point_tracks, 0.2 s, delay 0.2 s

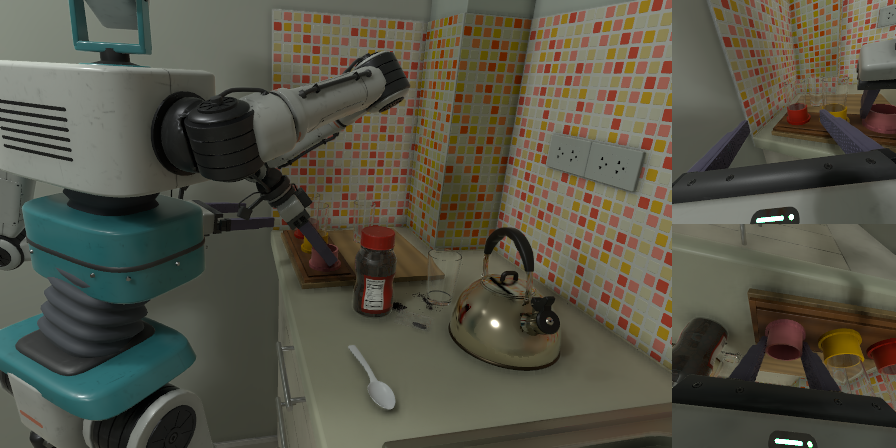R -21 66 1006, 55 73 40, -26 -31 91, 59. L -205 -24 1113, 76 -5 65, 64 28 -72, 128. Base. Camera 437, 5 -95 -32
0: (294.9, 213.0, 0.957)
1: (329.9, 258.8, 0.969)
2: (321.7, 245.8, 1.042)
10: (208.6, 215.2, 1.035)
11: (269.0, 221.6, 1.060)
12: (239.4, 206.2, 1.166)
base: (0.000, 0.000, 0.000)

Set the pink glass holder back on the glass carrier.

0: (294.8, 212.9, 0.957)
1: (330.8, 260.3, 0.962)
2: (320.8, 244.5, 1.049)
10: (208.6, 215.1, 1.035)
11: (269.1, 221.5, 1.060)
12: (239.4, 206.1, 1.166)
